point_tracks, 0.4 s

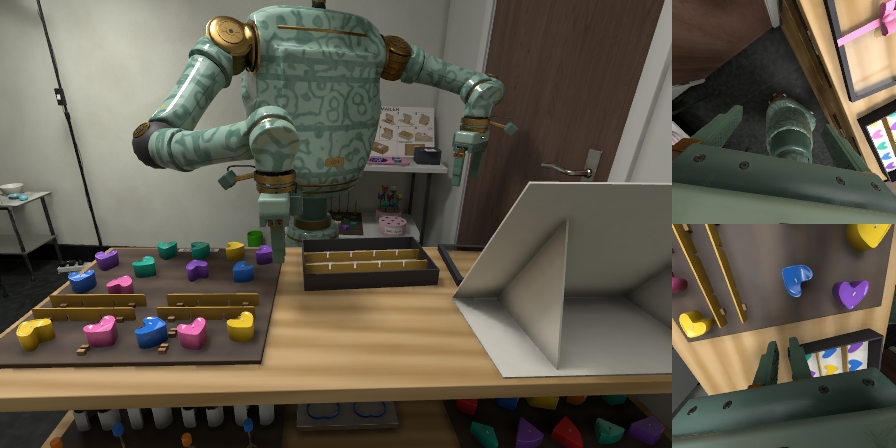R -104 53 635, -1 93 37, -8 -37 93, 16. L 345 -124 925, -3 93 37, -66 26 -71, 110. Base. Camera 366, 2 -93 -37
0: (274.7, 188.5, 0.591)
1: (277.4, 256.5, 0.618)
2: (278.9, 247.7, 0.652)
10: (472.6, 130.2, 0.881)
11: (454.5, 180.7, 0.879)
12: (473.8, 172.7, 0.971)
base: (0.000, 0.000, 0.000)

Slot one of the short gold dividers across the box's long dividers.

0: (212.5, 203.1, 0.543)
1: (217.6, 276.2, 0.570)
2: (223.0, 265.5, 0.604)
10: (472.7, 130.2, 0.881)
11: (454.6, 180.7, 0.879)
12: (473.9, 172.7, 0.971)
